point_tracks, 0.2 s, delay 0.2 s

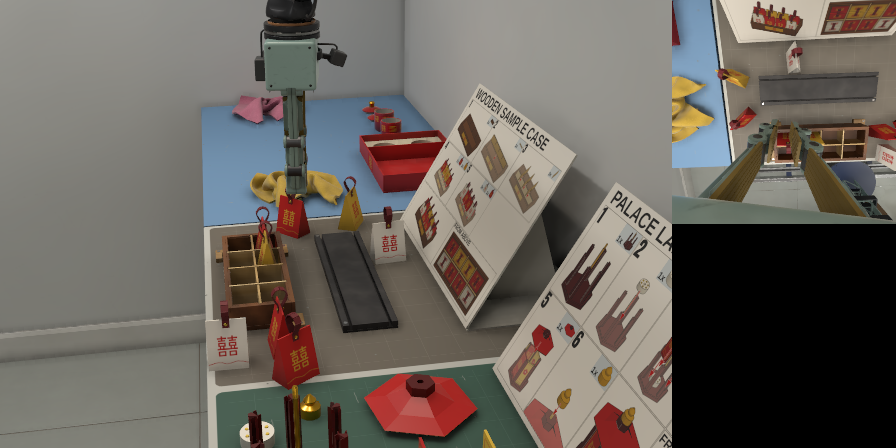R -67 -81 1450, 1 92 39, -2 39 -92, 24. Camera 651, -3 -92 -40
0: (293.5, 107.4, 1.404)
1: (296.5, 171.6, 1.470)
2: (294.9, 180.2, 1.430)

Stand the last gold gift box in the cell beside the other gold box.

0: (324.9, 90.6, 1.475)
1: (329.1, 152.2, 1.542)
2: (324.6, 160.1, 1.503)
